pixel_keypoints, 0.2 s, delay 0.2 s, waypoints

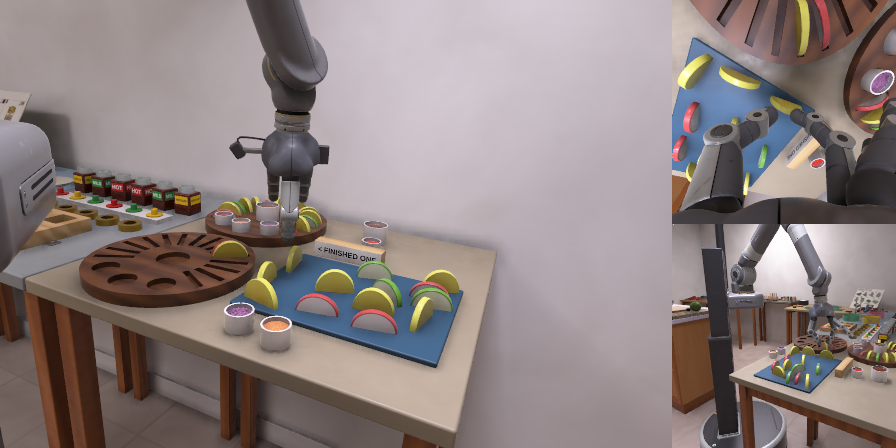R -88 2 779, -8 92 39, -11 -40 91, 16, tips 0 -20 176, 30 124 157, 0 19 178, -30 124 157. Base. Camera 333, 7 -95 -29

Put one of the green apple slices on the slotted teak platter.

R513415486507516487508505488t500500500i500500500m500499501r500500500 B500500501
